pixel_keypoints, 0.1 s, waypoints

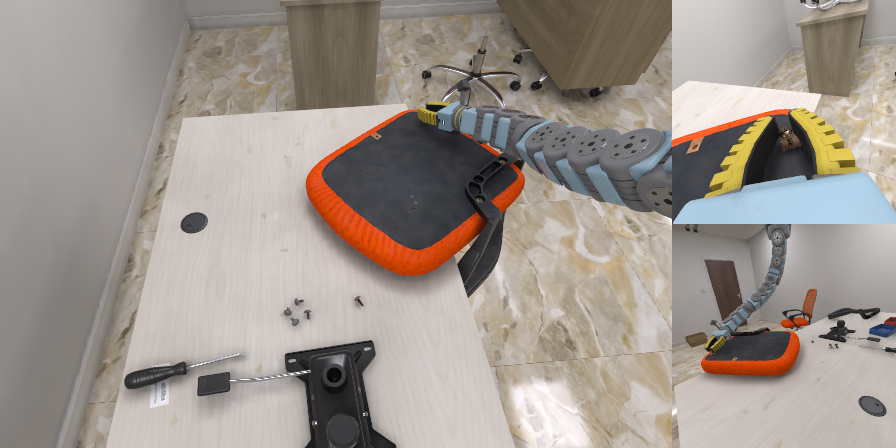R 259 -335 1221, -56 -36 74, 80 -48 37, 15. Base. Camera 854, -2 -63 -78

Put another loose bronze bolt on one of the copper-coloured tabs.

R618339501583331502590326500 B500500501
